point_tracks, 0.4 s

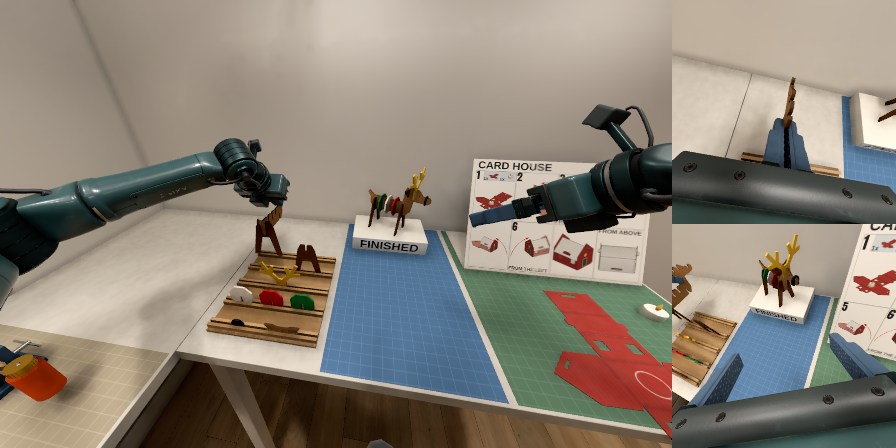R 282 -20 373, -28 18 94, 93 -19 31, 110. L -158 -62 608, 11 25 96, 99 8 -14, 4. Base. Camera 429, 0 -86 -52
0: (606.7, 187.7, 0.260)
1: (475.6, 218.4, 0.353)
2: (530.2, 204.8, 0.394)
10: (256.9, 181.0, 0.492)
11: (280.7, 200.3, 0.606)
12: (272.5, 199.7, 0.609)
base: (0.000, 0.000, 0.000)

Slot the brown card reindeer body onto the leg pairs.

0: (606.8, 187.7, 0.260)
1: (475.6, 218.4, 0.353)
2: (530.2, 204.8, 0.393)
10: (264.4, 169.7, 0.429)
11: (288.4, 191.8, 0.545)
12: (280.5, 191.3, 0.547)
